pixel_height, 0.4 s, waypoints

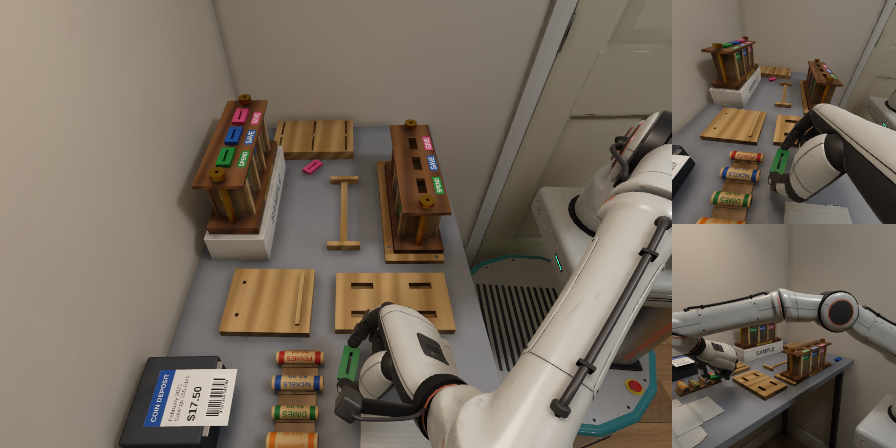R 8 549 225, -48 87 14, 24 -2 97, 27, tips 22 34 176, 22 101 178, 9 63 90, -14 58 80, -31 58 73. Base. Camera 620, -2 73 68, 100 3 0

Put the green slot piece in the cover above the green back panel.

R365308125500495500486t500514497i501486497m500502498r499503499l500501499 B500500500
